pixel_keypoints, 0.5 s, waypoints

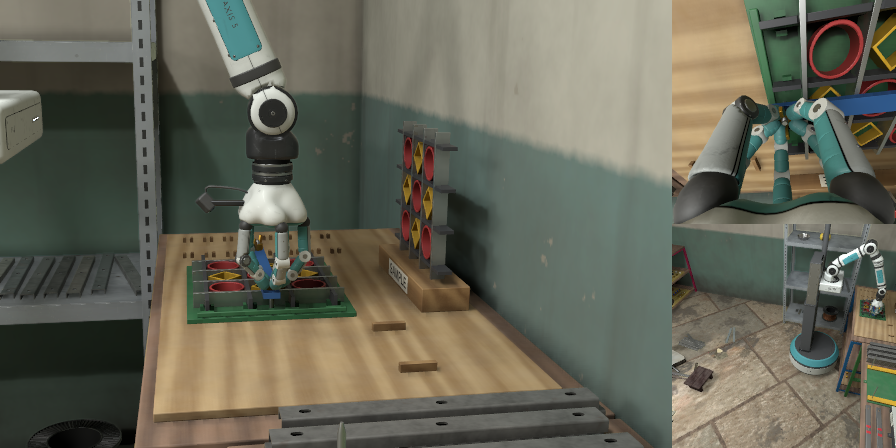R -95 84 1248, -1 98 20, 78 -12 61, 11, tips 0 -15 144, 15 -3 144, 9 11 144, -10 6 142, -12 -3 143. Base. Camera 414, 1 -98 -21

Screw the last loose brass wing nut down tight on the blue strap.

R435464501424582506447581496t500523484i465509470m479474472r518484484l530506475 B500500500
